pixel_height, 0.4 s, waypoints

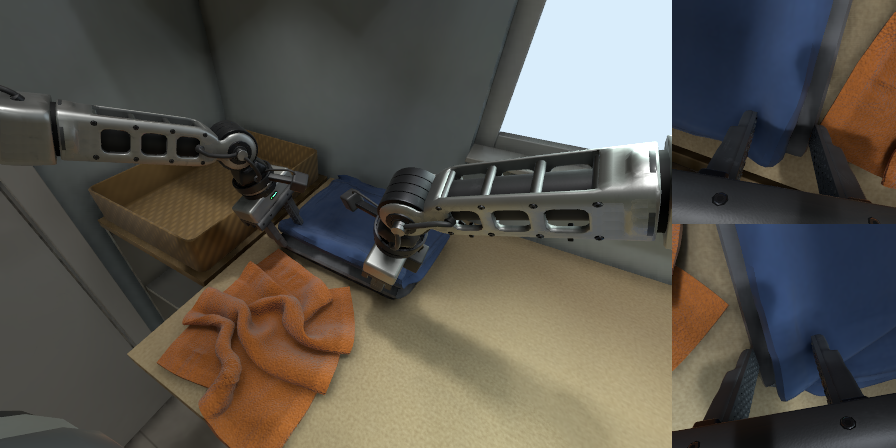R 84 401 352, 0 94 34, 50 -29 82, 47. L -93 402 459, 30 94 15, -50 29 -82, 47. Base. Head 25 40. Camera 451, 0 64 77, 100 0 0

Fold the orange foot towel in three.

R381270059489500506505 L284228059489500506505 E499500
